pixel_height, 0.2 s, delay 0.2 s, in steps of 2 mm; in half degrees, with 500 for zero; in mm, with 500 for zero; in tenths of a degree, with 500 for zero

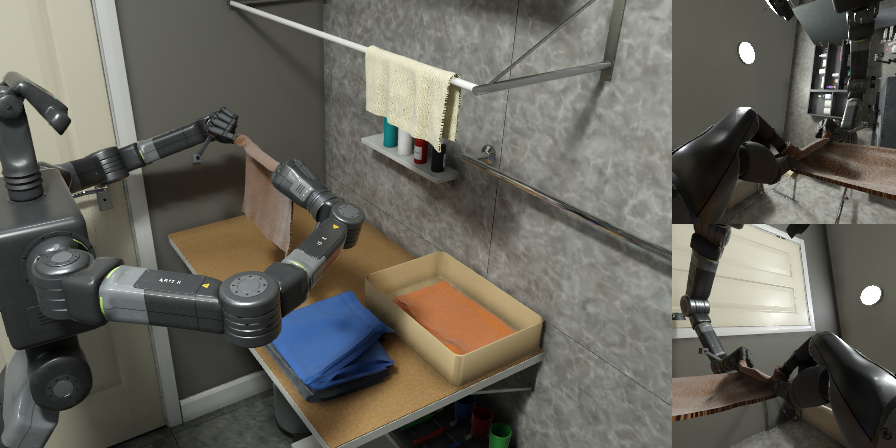R -116 557 1295, -19 13 97, -76 -64 -7, 0, tips 20 39 124, 17 53 124, 7 45 63, -10 42 56, -22 42 51. L -241 557 1511, 78 14 -61, 38 67 64, 0, tips 18 -41 124, 17 -53 126, 7 -45 63, -10 -43 56, -22 -42 51. Base. Camera 1806, 0 46 89, 100 1 0

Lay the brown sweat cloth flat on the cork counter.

R286181616510500469500t500531484i506472484m500500500r500500500l500500500 L241146617524500477500t502469484i507532481m500500500r499500500l501501501
